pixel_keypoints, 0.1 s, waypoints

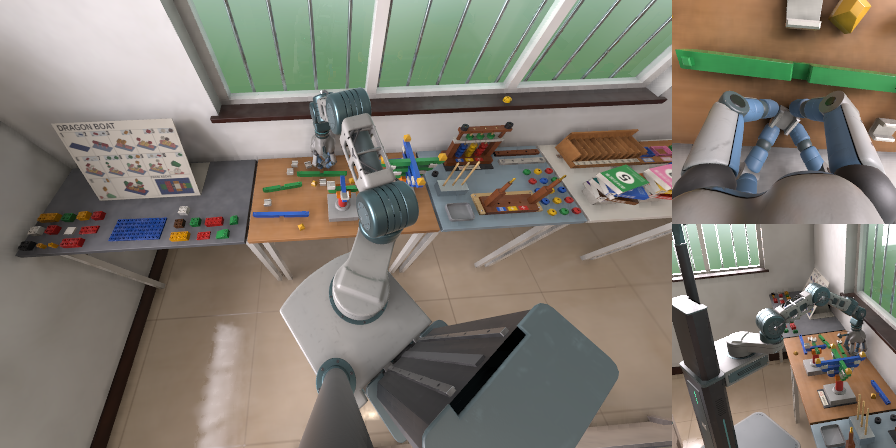R -55 -283 1039, 0 48 88, -79 -54 29, 25, tips 0 -22 156, 22 0 156, 0 22 156, -22 0 156. Base. Head -36 61. Camera 1530, 0 -48 -88

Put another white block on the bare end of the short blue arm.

R486374490490408493485403489t500507498i490500496m500490496r510500496 B500500500 E502500
